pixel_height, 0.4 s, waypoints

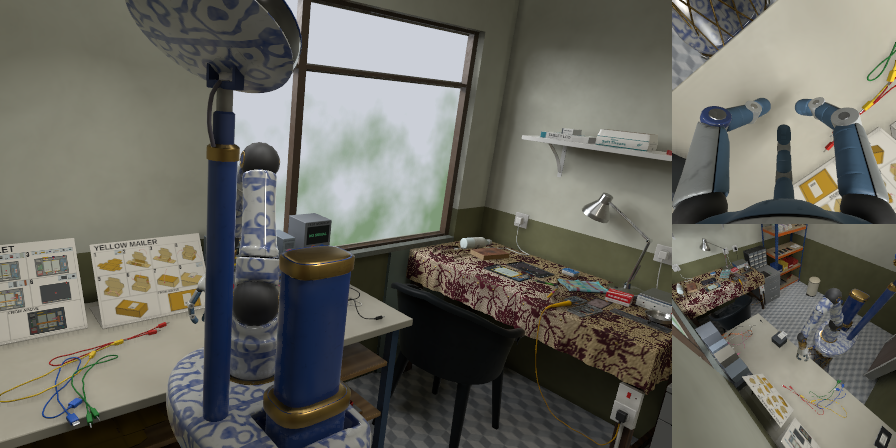R -331 688 1352, -21 96 -16, -88 -12 46, 32, tips 0 -26 146, 20 12 146, -20 12 146. Base. Camera 818, 2 26 97, 100 -9 0

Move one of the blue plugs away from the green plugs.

R174328127495451505502t500502500i502501501m498501501 B500500500
